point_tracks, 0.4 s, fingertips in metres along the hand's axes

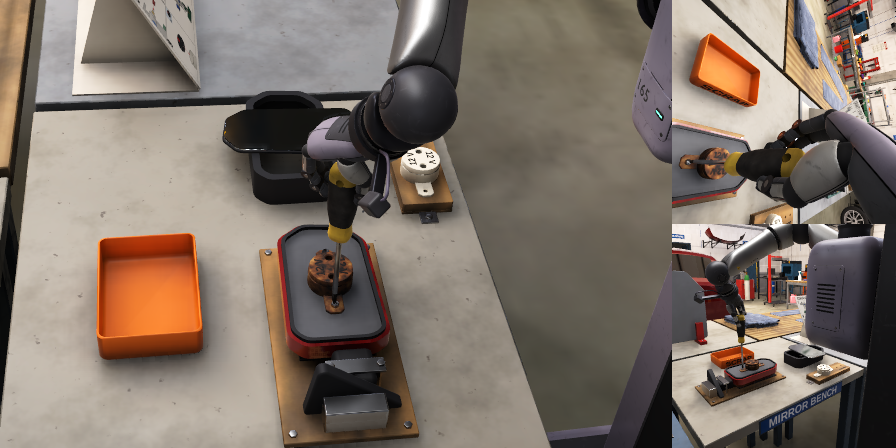R 4 -36 1147, 11 56 82, -85 -38 37, 26, tips 12 17 104, 19 55 105, 4 56 105, -8 36 46. Base. Camera 969, 6 -74 -67
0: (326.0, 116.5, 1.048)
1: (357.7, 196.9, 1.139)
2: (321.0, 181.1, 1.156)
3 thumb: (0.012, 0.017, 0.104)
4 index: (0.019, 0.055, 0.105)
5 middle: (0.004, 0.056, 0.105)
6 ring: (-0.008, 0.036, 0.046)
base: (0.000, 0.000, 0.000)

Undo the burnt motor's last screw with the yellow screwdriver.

0: (367.0, 125.3, 1.050)
1: (354.2, 189.1, 1.156)
2: (329.9, 198.8, 1.143)
3 thumb: (0.016, 0.045, 0.095)
4 index: (0.018, 0.043, 0.101)
5 middle: (0.004, 0.045, 0.101)
